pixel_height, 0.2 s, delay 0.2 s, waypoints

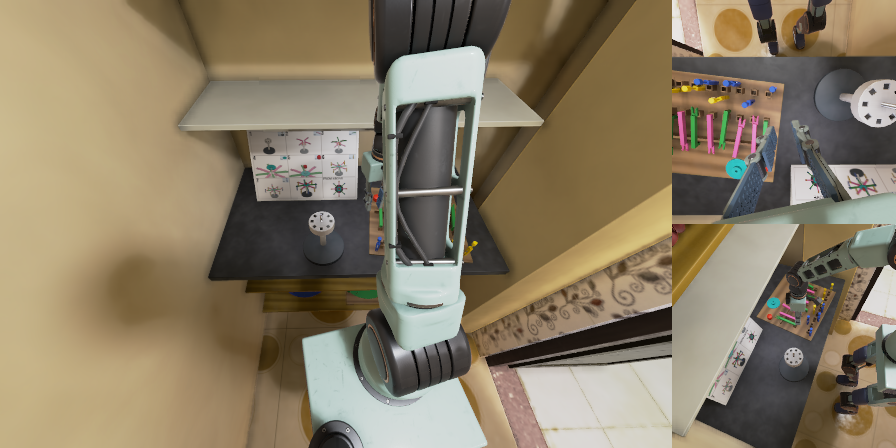R 124 549 503, 0 100 -1, -96 0 -28, 28. Camera 753, 0 80 60, 100 0 0

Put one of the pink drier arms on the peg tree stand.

R403202171501521499500
